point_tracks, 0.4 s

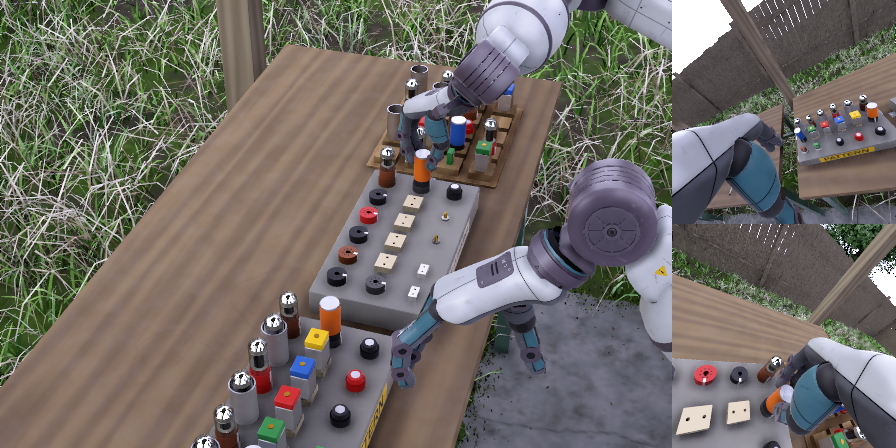R 164 -123 1737, 2 79 62, -61 -48 63, 21, tips 22 39 152, 35 81 154, 9 81 154. L 149 154 1035, 2 79 61, 100 -2 -1, 119, tips 22 14 152, 30 -130 154, 6 -130 154. Base. Camera 1062, -2 -79 -61
0: (426.1, 100.6, 1.662)
1: (431.0, 161.4, 1.724)
2: (416.2, 151.7, 1.750)
3: (0.022, 0.039, 0.152)
4: (0.035, 0.081, 0.154)
5: (0.009, 0.081, 0.154)
10: (477.5, 279.7, 0.962)
11: (532.8, 360.8, 1.034)
12: (406.9, 363.0, 1.035)
13: (0.022, 0.014, 0.152)
14: (0.030, -0.130, 0.154)
15: (0.006, -0.130, 0.154)
base: (0.000, 0.000, 0.000)

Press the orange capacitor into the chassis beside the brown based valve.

0: (426.1, 96.7, 1.658)
1: (431.5, 158.2, 1.718)
2: (415.9, 148.0, 1.746)
3: (0.022, 0.038, 0.152)
4: (0.035, 0.082, 0.154)
5: (0.009, 0.082, 0.154)
10: (478.1, 280.1, 0.962)
11: (533.3, 361.2, 1.034)
12: (407.5, 363.4, 1.035)
